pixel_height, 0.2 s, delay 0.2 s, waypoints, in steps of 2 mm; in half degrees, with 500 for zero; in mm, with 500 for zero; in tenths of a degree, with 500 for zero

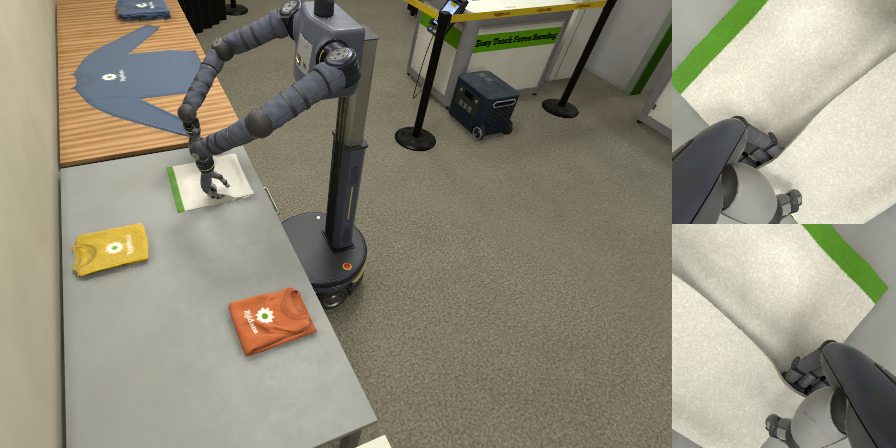R -444 1187 1604, 66 69 30, -60 72 -35, 18, tips 15 30 124, 21 63 125, 4 63 125, -12 63 122, -28 65 109. L -355 1186 1395, 67 69 27, 67 -72 19, 17, tips 15 -30 124, 21 -62 125, 4 -63 125, -12 -63 122, -28 -64 110. Base. Camera 2026, 6 69 72, 100 -8 0

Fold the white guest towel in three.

R208155421500500501512t500494500i500507500m500508500r500508500l500509500 L220187422500500500514t500508500i500492500m500492500r500492500l500491500 B500500500
